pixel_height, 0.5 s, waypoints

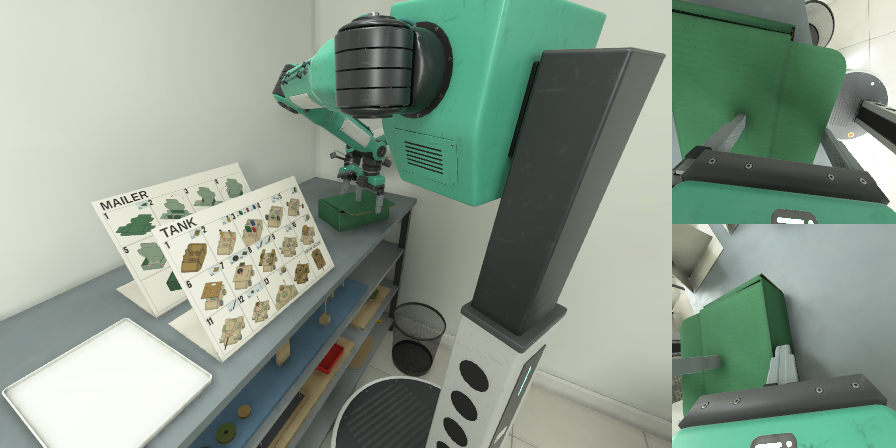R 43 474 1232, -25 81 -54, -49 38 79, 0. L 133 451 1075, -2 100 2, 54 2 -84, 110. Base. Camera 547, 1 45 89, 100 -3 0

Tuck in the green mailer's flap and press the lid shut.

R342193072500500500500 L365202095502500500499
